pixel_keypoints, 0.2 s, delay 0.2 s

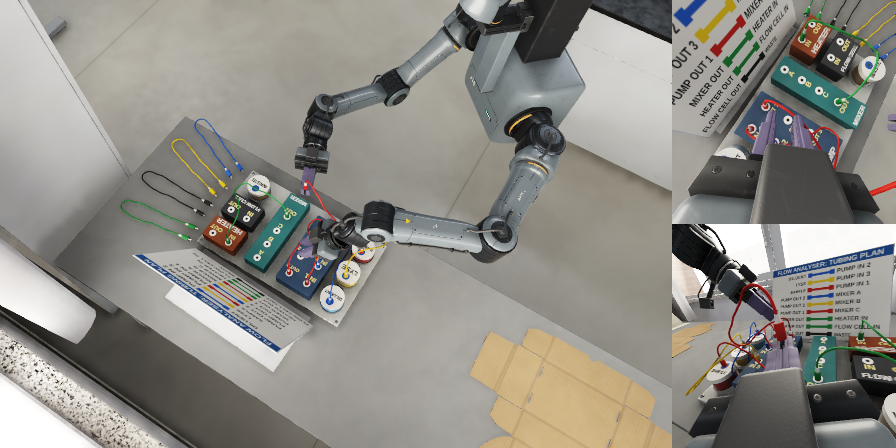R -85 -98 1506, -16 89 -42, -99 -17 3, 4. L -81 65 1427, -62 24 75, 16 -89 42, 24. Base. Camera 2249, 4 -42 -91

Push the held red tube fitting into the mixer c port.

R477394500471448500466446500 L504459476478468478475490478
